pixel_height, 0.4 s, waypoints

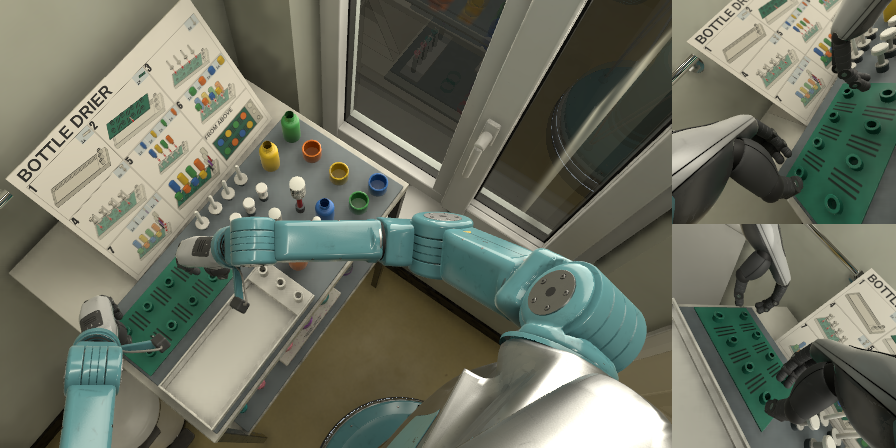R -218 984 288, 0 100 0, -96 0 28, 30, tips 15 25 125, 21 69 125, 4 69 125. L -362 985 187, 0 100 0, 55 0 -83, 30, tips 15 -24 124, 21 -69 125, 4 -69 125. Base. Camera 1035, 1 93 36, 100 -1 0

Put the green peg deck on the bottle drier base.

R211275020500500500501t500500500i500500500m500500500 L125330019500500500501t500500500i500500500m500500500
